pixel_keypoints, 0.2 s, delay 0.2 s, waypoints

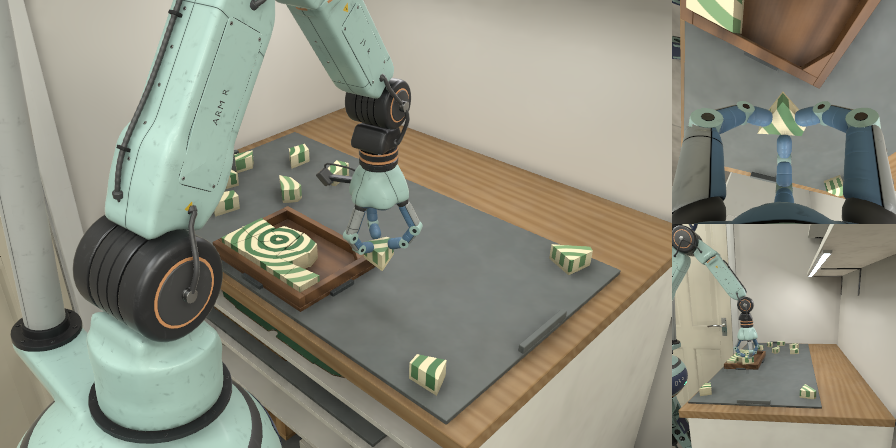R 71 35 1132, 4 85 52, 77 -36 53, 29, tips 0 -23 132, 20 11 132, -19 11 132. Base. Camera 1592, -3 -85 -52

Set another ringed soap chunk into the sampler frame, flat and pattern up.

R477432515475534515487520513t500507496i490496494m508494495 B500501500
